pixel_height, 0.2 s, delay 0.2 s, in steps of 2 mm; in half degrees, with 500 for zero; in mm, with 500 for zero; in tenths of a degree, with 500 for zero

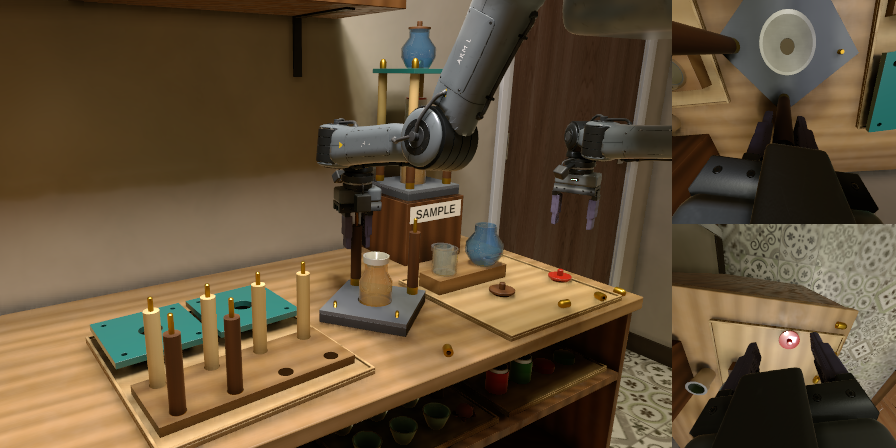R 584 348 1286, 0 100 0, 78 0 -63, 72. L 48 360 1144, 0 100 0, -96 0 -28, 32. Base. Camera 1292, 0 27 96, 100 -1 0

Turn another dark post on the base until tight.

R571220472500500500500 L356241466500427500500 B500500500
